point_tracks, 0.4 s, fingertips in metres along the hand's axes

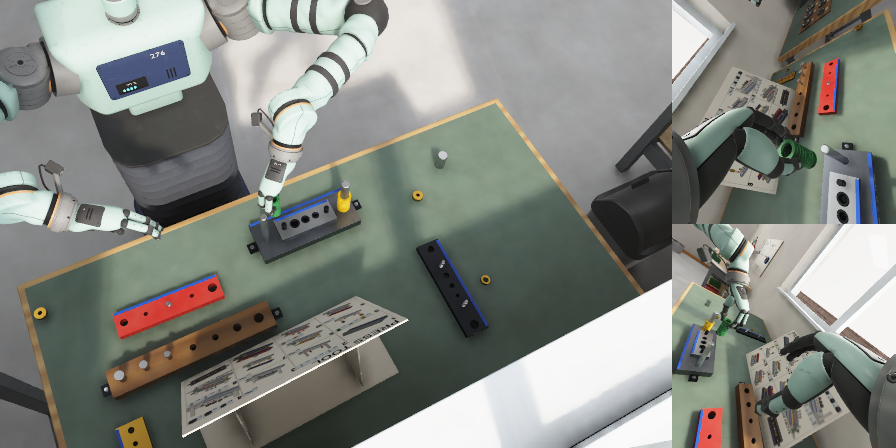R -350 13 999, 33 35 87, 93 3 -36, 69, tips 12 -2 104, 20 80 106, 6 81 105. L -129 -48 1157, -4 44 90, 32 -84 43, 20, tips 12 -21 105, 20 -54 105, 5 -55 105. Base. Camera 1229, 4 -45 -89
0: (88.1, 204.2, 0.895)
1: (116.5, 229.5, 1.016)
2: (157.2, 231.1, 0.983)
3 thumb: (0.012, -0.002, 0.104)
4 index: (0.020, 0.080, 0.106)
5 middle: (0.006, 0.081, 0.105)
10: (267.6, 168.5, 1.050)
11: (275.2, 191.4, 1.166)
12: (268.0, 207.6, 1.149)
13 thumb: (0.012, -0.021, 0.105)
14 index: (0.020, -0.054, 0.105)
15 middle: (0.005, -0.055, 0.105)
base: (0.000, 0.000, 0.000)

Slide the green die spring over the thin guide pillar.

0: (88.6, 204.1, 0.895)
1: (116.7, 229.5, 1.016)
2: (157.5, 231.2, 0.984)
4 index: (0.020, 0.081, 0.106)
10: (255.1, 172.7, 1.060)
11: (261.9, 198.1, 1.173)
12: (257.3, 208.2, 1.162)
13 thumb: (0.015, -0.036, 0.101)
14 index: (0.019, -0.045, 0.103)
15 middle: (0.005, -0.050, 0.104)
